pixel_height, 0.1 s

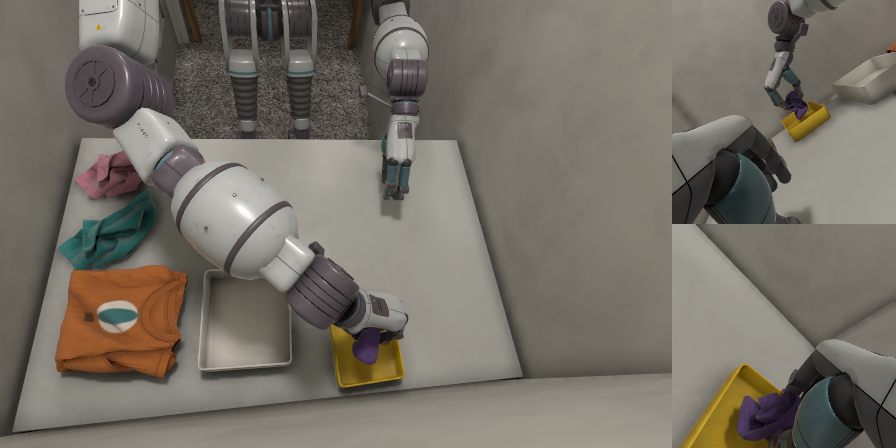R 163 730 104, 1 97 -24, 100 1 8, 13, tips 21 37 154, 30 71 155, 6 70 155. L 230 748 462, 2 93 -37, -4 37 93, 42, tips 21 -27 153, 30 -89 155, 6 -89 155. Base. Camera 822, 12 90 42, 99 -13 0

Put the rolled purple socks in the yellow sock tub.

R366333070503497500487t500504499i500498499m500498499 L387184074500500500501t500500500 B500500500
